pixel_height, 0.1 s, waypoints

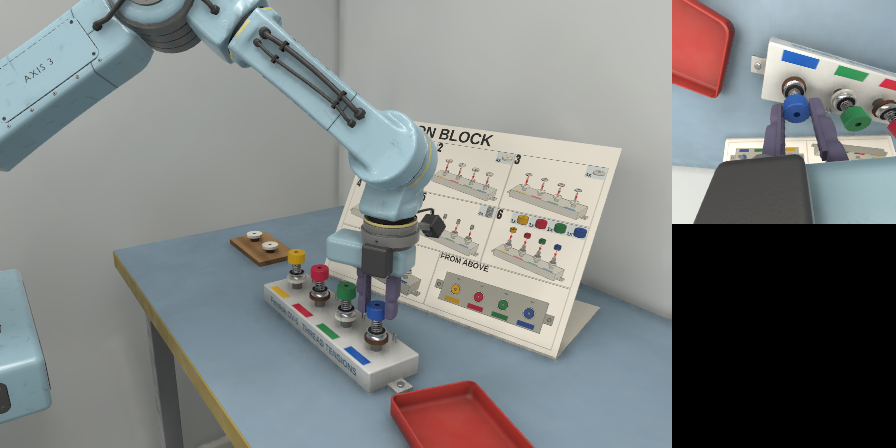R 65 334 622, 0 100 -1, -86 0 51, 25. Camera 427, 0 34 94, 100 0 0

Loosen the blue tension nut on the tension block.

R386305092501442501475
